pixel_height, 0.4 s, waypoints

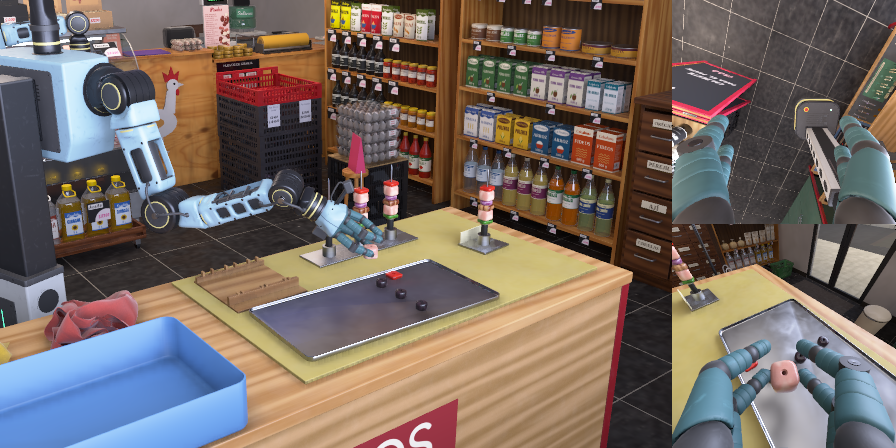R 79 621 1593, 84 54 -2, -2 0 -100, 25, tips 19 -21 131, 19 20 131, -19 22 132, -19 -22 132. L -755 448 2341, 0 100 0, 84 0 -55, 112, tips 19 66 131, 19 -66 131, -19 -66 131, -19 66 131. Base. Camera 751, 0 34 94, 100 0 0

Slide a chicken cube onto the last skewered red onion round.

R355201195500538500501t500500500i500500500m500496499r500504499 L084097303500500500500 B500500500
